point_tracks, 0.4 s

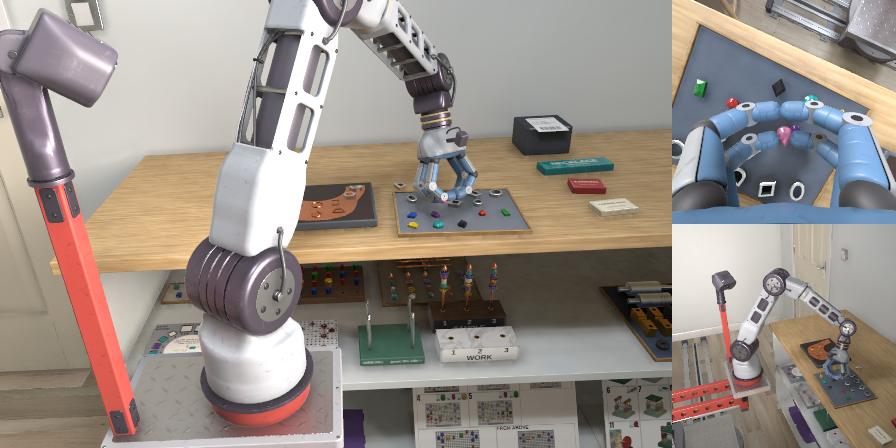R 229 -45 1117, 19 97 15, -91 24 -35, 0, tips 18 -10 128, 18 5 127, -18 14 131, -18 -14 131. Base. Camera 518, -5 -89 -45
0: (438.6, 141.8, 1.099)
1: (452.7, 199.7, 1.120)
2: (444.4, 201.9, 1.113)
3: (0.018, -0.010, 0.128)
4: (0.018, 0.005, 0.127)
5: (-0.018, 0.014, 0.131)
6: (-0.018, -0.014, 0.131)
base: (0.000, 0.000, 0.000)

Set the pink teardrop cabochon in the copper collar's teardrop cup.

0: (382.4, 136.7, 1.095)
1: (394.4, 196.0, 1.112)
2: (384.9, 197.5, 1.108)
3: (0.018, -0.010, 0.127)
4: (0.018, 0.004, 0.126)
5: (-0.018, 0.004, 0.126)
6: (-0.018, -0.005, 0.126)
